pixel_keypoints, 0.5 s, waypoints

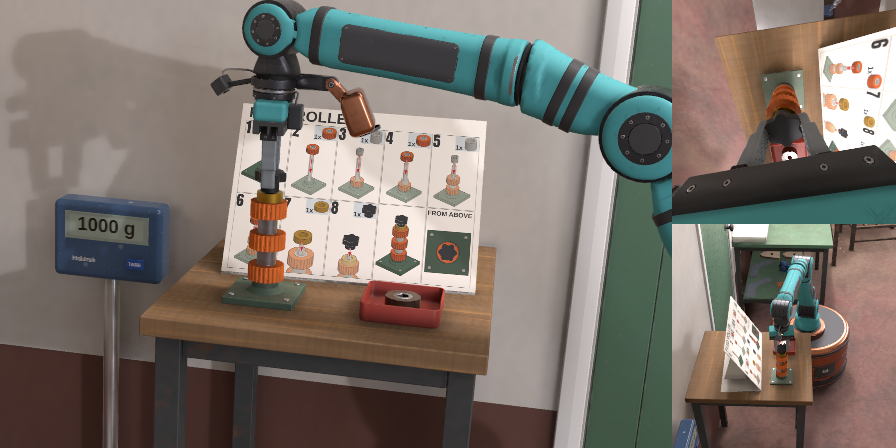R -101 -71 1644, -6 97 24, 6 -24 97, 42. Base. Camera 528, 6 -97 -24

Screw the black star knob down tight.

R437312500430437493437421506 B500500500
